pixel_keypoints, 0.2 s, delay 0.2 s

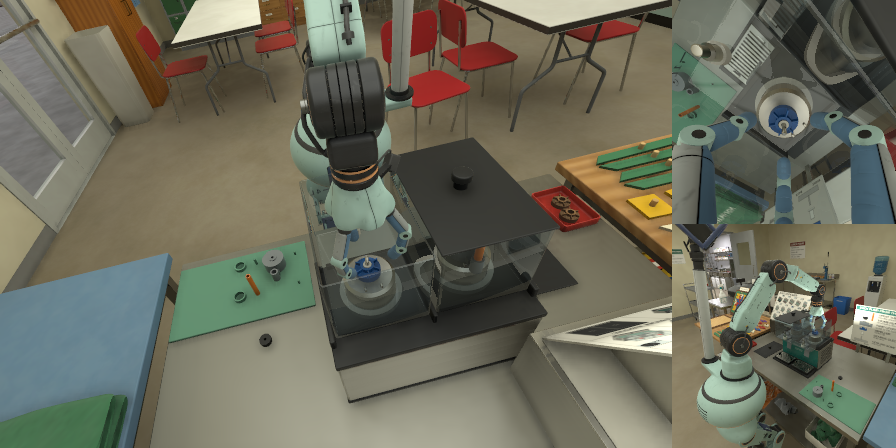R 47 44 521, 15 70 70, 40 60 -69, 69, tips 0 -43 147, 37 21 147, -36 21 147. Base. Camera 1418, -15 -70 -70

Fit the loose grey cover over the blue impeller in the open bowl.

R497364393496447420524502403t500499500i502502500m498501500 B500500500
